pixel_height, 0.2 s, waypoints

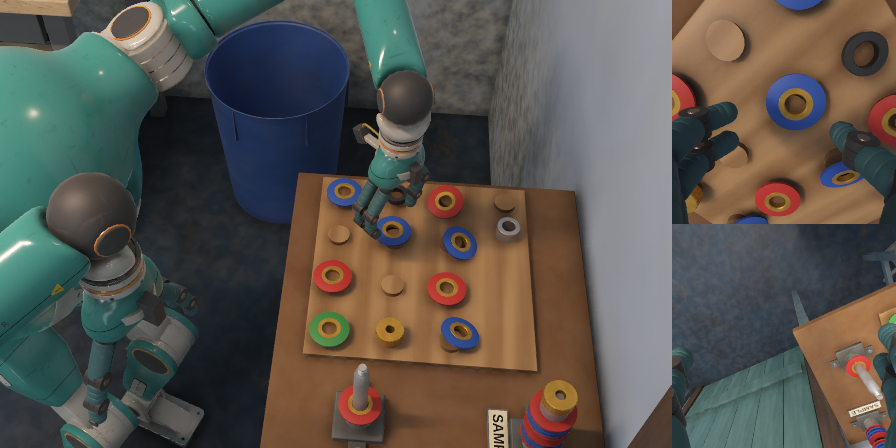R -195 789 433, 0 100 0, 47 0 88, 126, tips 0 -75 146, 12 74 147, -12 74 147. L 94 1009 798, -2 100 -2, 76 2 65, 65, tips 0 42 146, 12 -41 147, -12 -41 147. Base. Camera 1089, 1 79 61, 100 -1 0

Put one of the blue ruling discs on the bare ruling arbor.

R140353299 L391206074500500500501t500500500i500500500m500500500 B500500500
